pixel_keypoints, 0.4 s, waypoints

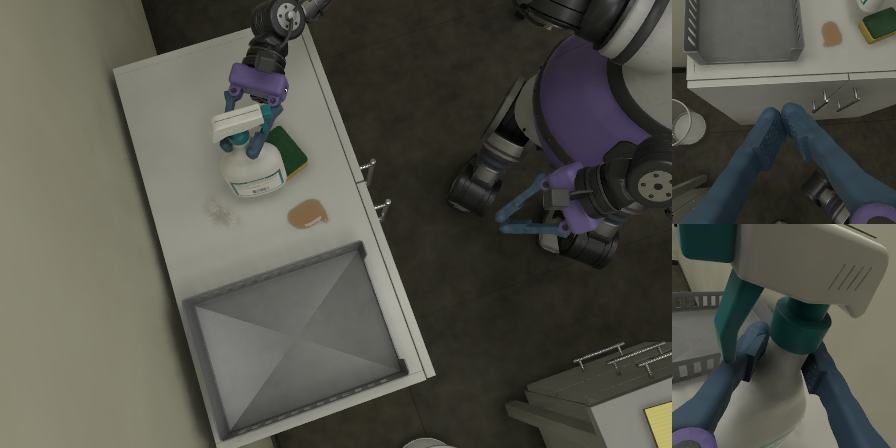R -150 -123 857, -27 96 -7, -96 -27 6, 25. L 252 -6 801, -65 27 71, -42 -91 -4, 0. Camera 1046, 0 -22 -98

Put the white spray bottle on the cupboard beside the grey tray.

R468300490462412490450410487 L730444551645460524648479522
